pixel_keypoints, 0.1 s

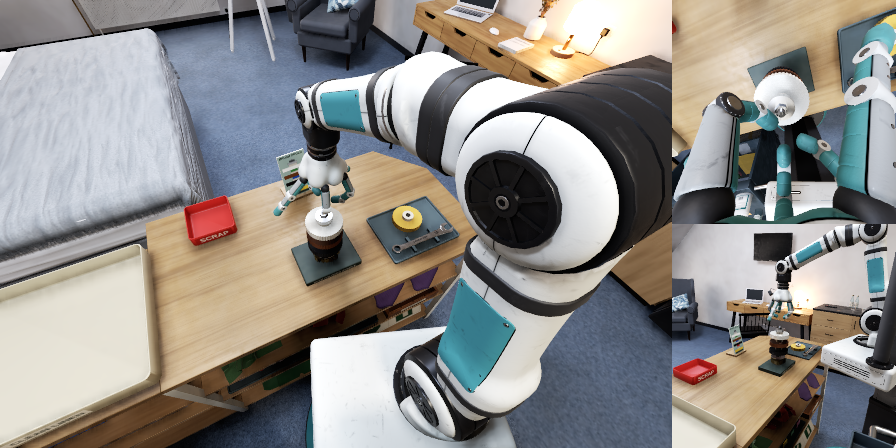R -28 -59 702, 0 59 81, 68 59 -44, 31, tips 0 -24 132, 109 -35 133, 14 19 133, -14 19 133, -112 -37 130. Base. Head -5 54. Camera 821, 0 -59 -81

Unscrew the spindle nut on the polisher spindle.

R484416520481462515492478519t500500500i504499496m499501500r500499500l500500500 E501500
